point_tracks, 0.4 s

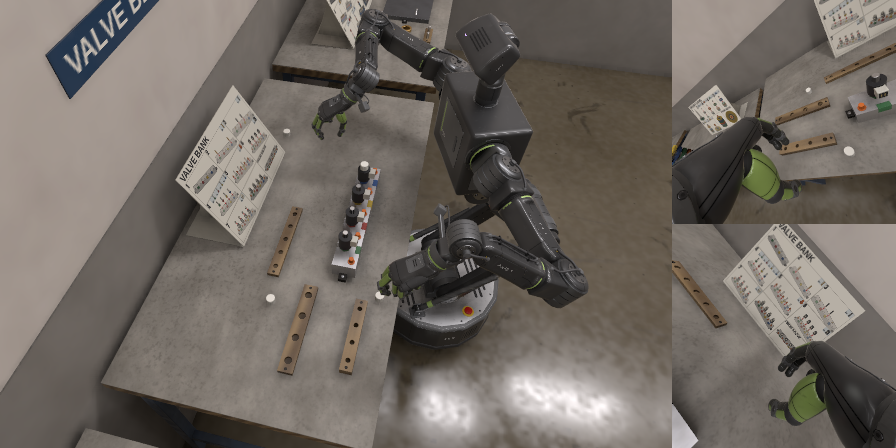R -17 -291 1552, -1 61 79, -99 8 -8, 42, tips 15 18 124, 24 76 125, 6 75 125, -10 40 66, -21 39 59. L 156 149 1137, 0 61 79, 99 -10 7, 55, tips 15 -12 125, 23 -81 126, 7 -82 125, -10 -40 66, -21 -40 59. Base. Camera 1212, -1 -61 -80
0: (329.9, 102.7, 1.457)
1: (339.3, 132.2, 1.554)
2: (320.0, 133.5, 1.549)
3: (0.015, 0.018, 0.124)
4: (0.024, 0.076, 0.125)
5: (0.006, 0.075, 0.125)
6: (-0.010, 0.040, 0.066)
7: (-0.021, 0.039, 0.059)
10: (406.9, 257.9, 1.042)
11: (416.4, 284.4, 1.140)
12: (385.4, 287.8, 1.134)
13: (0.015, -0.012, 0.125)
14: (0.023, -0.081, 0.126)
15: (0.007, -0.082, 0.125)
16: (-0.010, -0.040, 0.066)
17: (-0.021, -0.040, 0.059)
base: (0.000, 0.000, 0.000)

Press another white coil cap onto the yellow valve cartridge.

0: (306.2, 87.6, 1.510)
1: (316.4, 117.1, 1.608)
2: (297.8, 118.1, 1.602)
10: (406.9, 258.0, 1.042)
11: (416.4, 284.5, 1.140)
12: (385.3, 287.9, 1.134)
